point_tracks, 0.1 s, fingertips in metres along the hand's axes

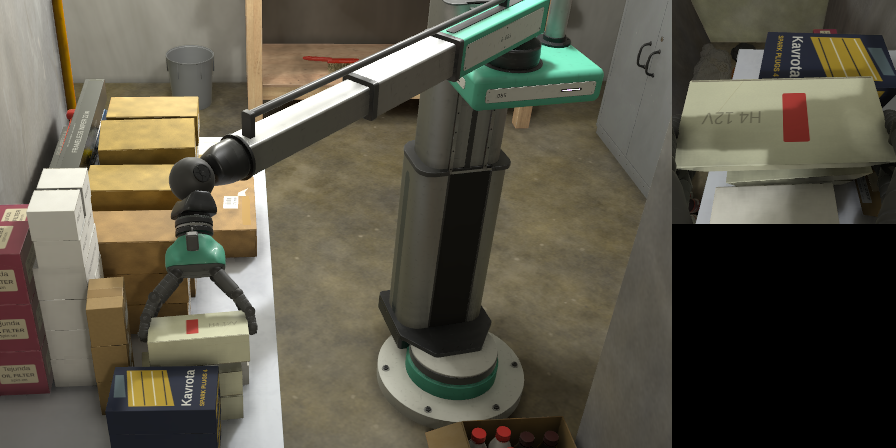R -210 164 1286, 9 96 -28, -99 5 -15, 126, tips 18 -81 142, 18 81 142, -18 81 142, -18 -81 142. Camera 1962, 4 -83 -56
0: (194.3, 254.5, 1.319)
1: (245.5, 327.0, 1.297)
2: (149.0, 333.5, 1.275)
3 thumb: (0.018, -0.081, 0.142)
4 index: (0.018, 0.081, 0.142)
5 middle: (-0.018, 0.081, 0.142)
6 ring: (-0.018, -0.081, 0.142)

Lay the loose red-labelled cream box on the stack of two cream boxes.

0: (190.6, 258.7, 1.319)
1: (243.6, 330.5, 1.305)
2: (147.7, 339.5, 1.279)
3 thumb: (0.018, -0.075, 0.145)
4 index: (0.018, 0.069, 0.147)
5 middle: (-0.018, 0.070, 0.146)
6 ring: (-0.018, -0.068, 0.147)
